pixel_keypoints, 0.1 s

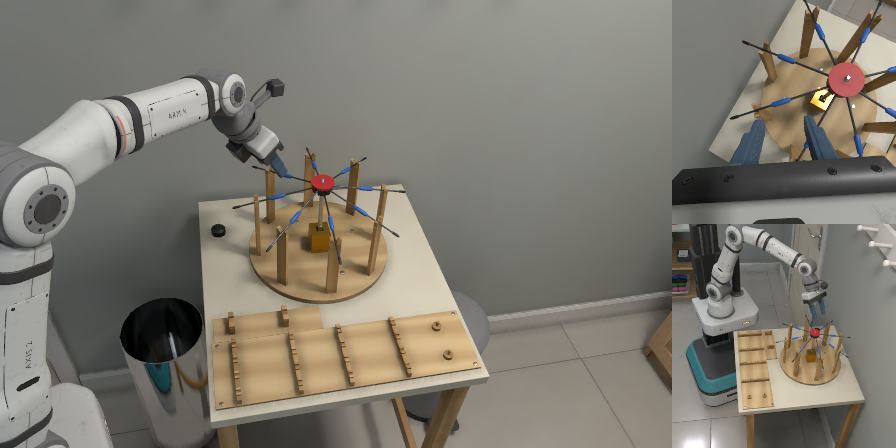R -125 -117 1088, 28 42 86, 71 51 -48, 46. Camera 880, 6 -72 -69

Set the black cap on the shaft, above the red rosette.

R382365514398402513420425515
